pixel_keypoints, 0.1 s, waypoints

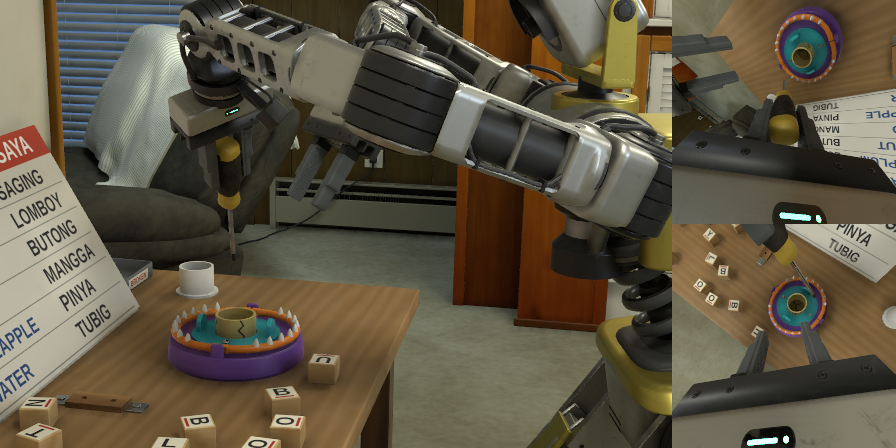R -33 -37 1398, -48 87 -8, -57 -24 79, 45. L -130 -64 1323, -1 71 71, -82 40 -40, 32. Base. Camera 522, 1 -97 -25

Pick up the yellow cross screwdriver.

R524393487477520496462497501 L384293505374422505407417493 B500500500
